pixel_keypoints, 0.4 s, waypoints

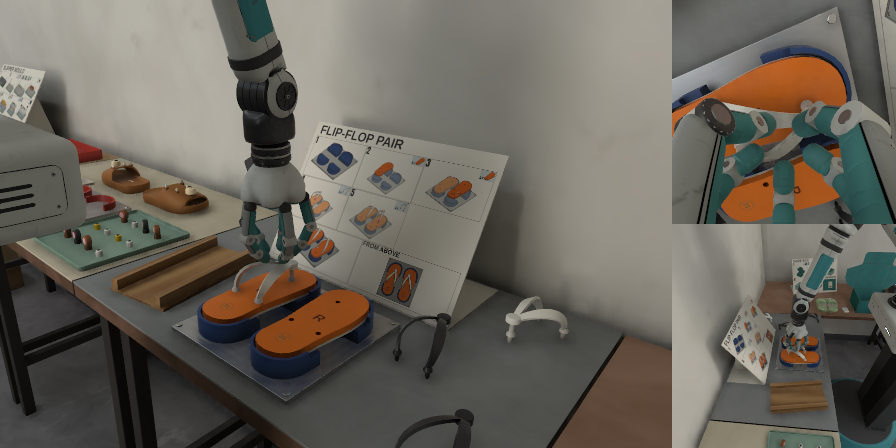R -96 42 860, 1 92 40, 89 17 -42, 32, tips 0 -24 145, 23 -7 145, 14 19 145, -14 20 145, -24 -8 145. Base. Camera 459, 3 -93 -36

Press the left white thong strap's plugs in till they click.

R432439497423541491445549494t500500501i500500501m500500501r500500501l501500501
